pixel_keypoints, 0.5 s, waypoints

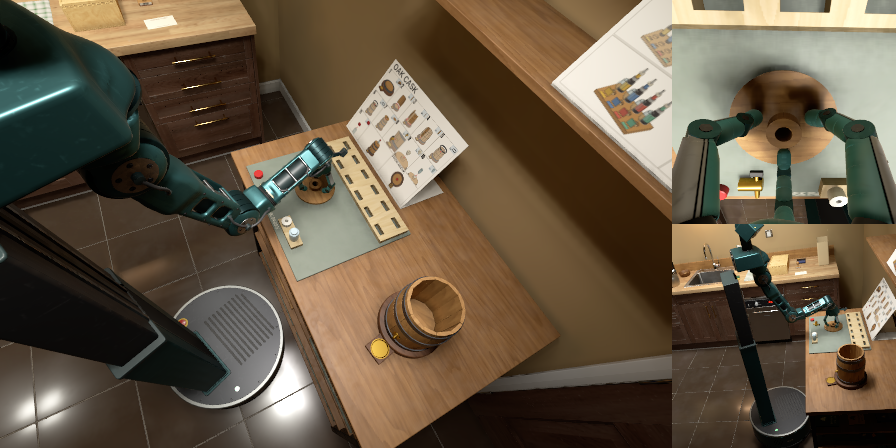R -70 -136 1090, -12 49 86, -5 86 -50, 58, tips 0 -37 152, 32 18 152, -32 19 153. Base. Camera 925, 12 -49 -86

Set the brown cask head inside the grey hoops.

R481404500479428497477451503t500509500i494497500m507496500 B500500500
